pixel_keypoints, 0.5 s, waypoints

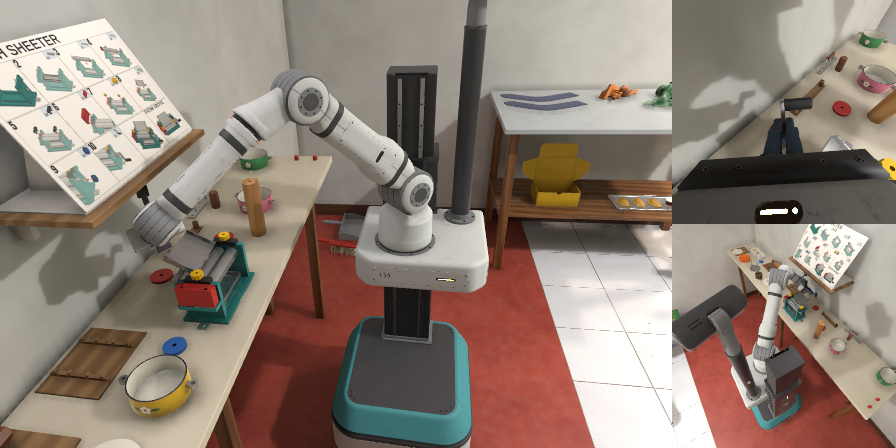R -426 29 1091, -38 13 91, 82 -41 40, 5. Base. Camera 713, -6 -86 -51

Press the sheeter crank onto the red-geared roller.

R382460617360494583365489585
